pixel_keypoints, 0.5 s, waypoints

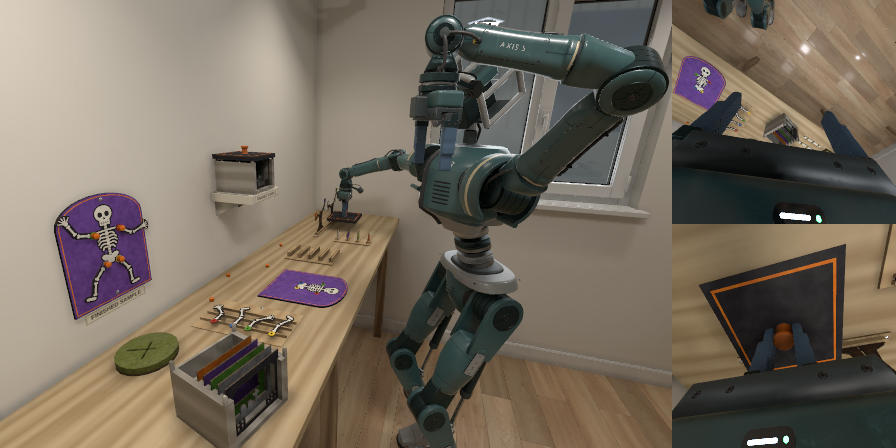R 48 -59 1769, -3 96 29, -27 27 -92, 24. L 181 -122 635, -3 96 29, 14 29 -95, 110. Base. Camera 537, 3 -96 -29

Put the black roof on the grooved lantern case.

R509424453509459447508460459 L600304500 B500500500
